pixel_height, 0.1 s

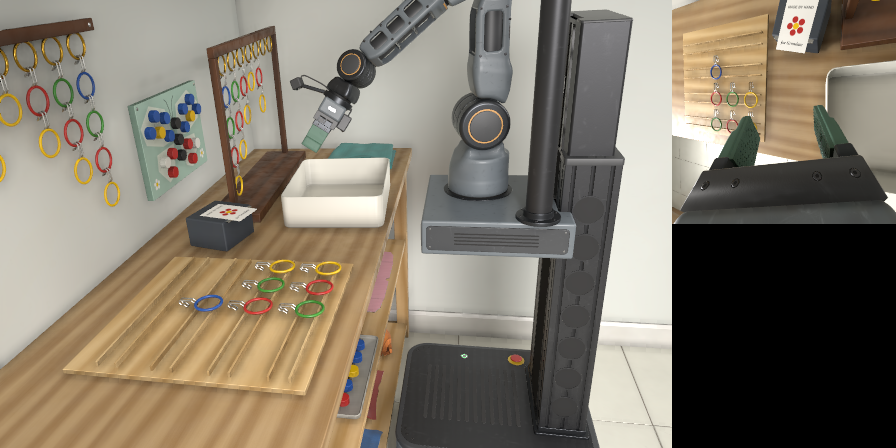R -76 345 1242, -57 80 -18, 0 22 98, 67. Base. Camera 580, -3 40 91, 100 7 0

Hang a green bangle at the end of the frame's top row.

R310155221499497489500 B500500500
